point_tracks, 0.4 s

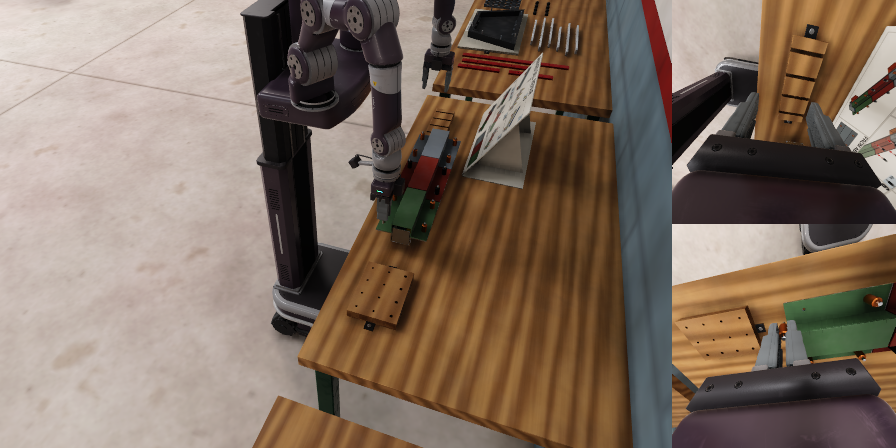R 125 -28 1270, 2 74 67, 36 -63 69, 12. L 354 -490 1723, 2 73 68, 93 23 -27, 68. Base. Camera 1855, -2 -73 -68
0: (385.0, 175.0, 1.190)
1: (381.1, 215.9, 1.259)
2: (384.7, 208.5, 1.281)
10: (439.0, 52.1, 1.641)
11: (447.0, 86.9, 1.711)
12: (422.5, 83.0, 1.735)
base: (0.000, 0.000, 0.000)

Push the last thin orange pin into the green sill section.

0: (388.0, 171.7, 1.222)
1: (384.8, 210.2, 1.296)
2: (387.0, 205.6, 1.309)
10: (439.0, 52.2, 1.641)
11: (447.0, 86.9, 1.711)
12: (422.5, 83.1, 1.735)
